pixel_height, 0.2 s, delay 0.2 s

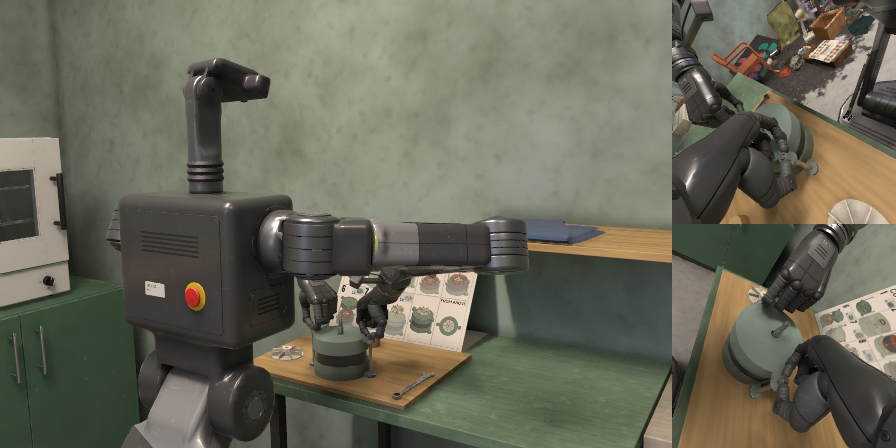R 70 490 1459, 0 100 1, -48 -1 88, 2, tips 17 34 106, 19 58 108, 7 44 70, -10 40 62, -21 39 56. L -63 490 1538, 0 100 0, -55 0 84, 3, tips 18 -32 106, 22 -57 108, 6 -44 71, -10 -40 64, -21 -39 57. Base. Camera 595, 0 15 99, 100 2 0

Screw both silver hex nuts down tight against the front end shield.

R370338104500506500498t503519489i504480487m500500496r500500496l500501497 L314329104500506500497t502482490i501519486m500500495r500500495l500500497 B500500500
